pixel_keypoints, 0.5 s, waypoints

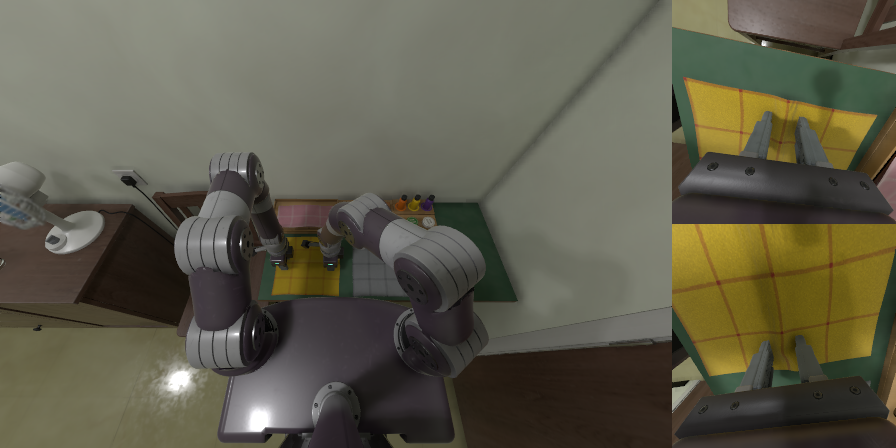R -20 153 890, -1 53 85, 0 -85 53, 33. L -199 151 892, 0 53 85, 1 -85 53, 34. Base. Head 0 58. Camera 850, 0 -53 -85

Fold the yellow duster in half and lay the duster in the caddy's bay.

R494537502494565505494550498 L442537502449548498448564505 B500500500
